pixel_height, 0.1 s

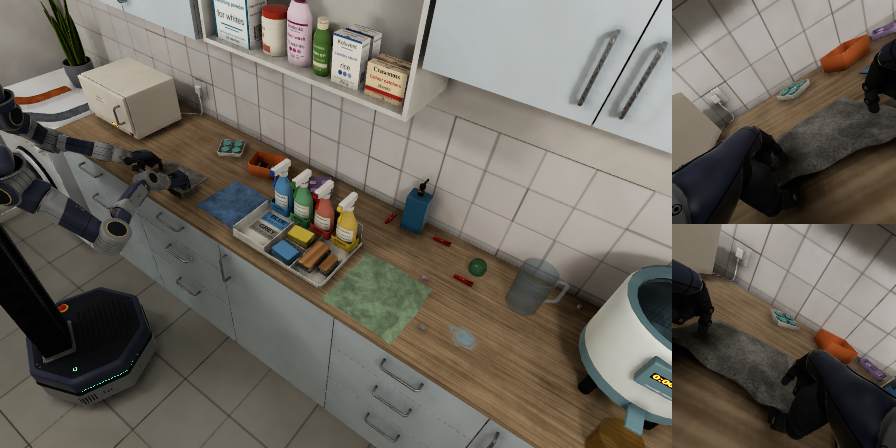R -574 1173 1371, 0 95 30, 56 -25 79, 25, tips 15 19 125, 15 75 125, 6 44 74, -10 40 66, -21 39 59. L -709 1173 1476, 27 96 11, -56 25 -79, 25, tips 15 -19 124, 15 -75 125, 6 -43 74, -10 -40 66, -22 -39 60. Base. Camera 1197, 5 70 72, 100 -7 0

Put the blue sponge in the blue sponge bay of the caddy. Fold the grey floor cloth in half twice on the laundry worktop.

R180188024500500500499t500500500i500500500m500500499r500500500l500500500 L154170024500500500501t500500500i499500500m500500499r500499500l500500500 B500500500
